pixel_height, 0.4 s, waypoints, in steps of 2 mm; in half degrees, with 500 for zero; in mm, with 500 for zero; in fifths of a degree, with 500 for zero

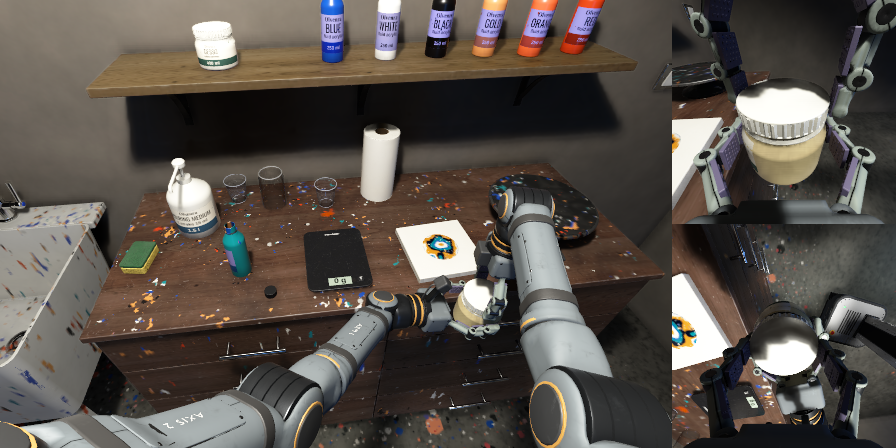R 302 591 433, 0 100 -1, -13 -1 -99, 84. L 310 637 435, 97 17 16, 16 1 -99, 90. Head 21 42. Camera 1622, 0 67 74, 100 0 0

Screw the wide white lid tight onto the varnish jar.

R484295515501626499491 L481306493500500500490
